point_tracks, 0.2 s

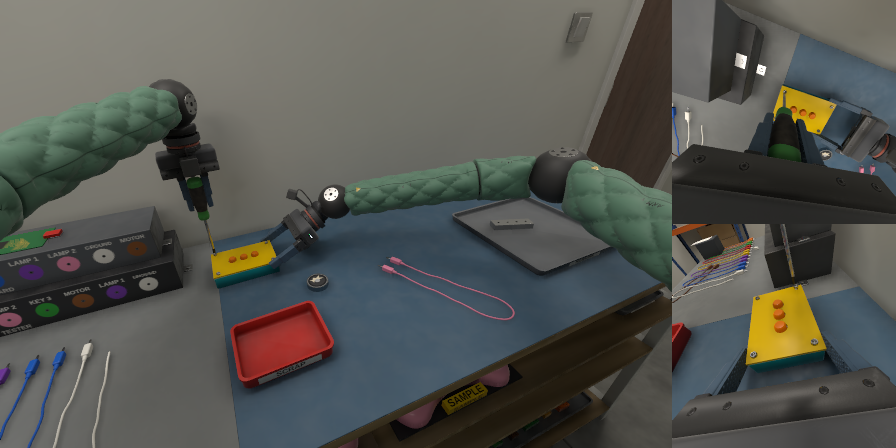R -167 69 788, -79 61 -5, -39 -45 81, 100. L -304 -47 694, 4 86 51, 88 -27 39, 29. Base. Camera 487, -4 -86 -51
0: (306.8, 221.5, 0.794)
1: (274.7, 263.2, 0.740)
2: (264.4, 238.8, 0.837)
10: (183.9, 149.1, 0.633)
11: (210.6, 199.1, 0.704)
12: (187.4, 204.5, 0.684)
base: (0.000, 0.000, 0.000)

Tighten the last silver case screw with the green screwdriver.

0: (306.9, 221.5, 0.794)
1: (274.1, 261.8, 0.745)
2: (264.9, 239.8, 0.832)
10: (185.6, 148.9, 0.636)
11: (206.4, 198.9, 0.707)
12: (194.9, 204.2, 0.685)
